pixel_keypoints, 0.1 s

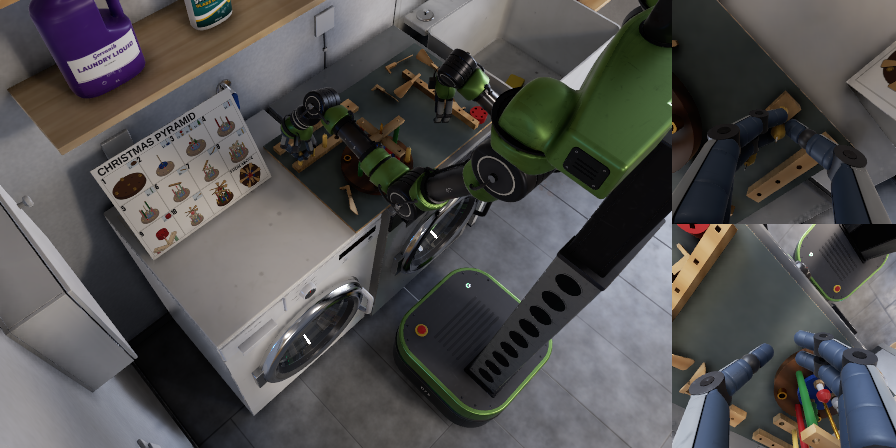R 302 -323 1589, 1 56 83, 6 83 -56, 21, tips 0 -19 145, 12 19 147, -12 19 147. L -109 -206 1602, -1 51 86, -99 -10 5, 1, tips 0 9 144, 12 -5 145, -12 -14 146. Base. Camera 2198, 1 -51 -86

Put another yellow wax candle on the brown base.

R608287500t500500500i500500499m500500500 L460348490461389490465390491t500496498i500501500m500506498 B500500500
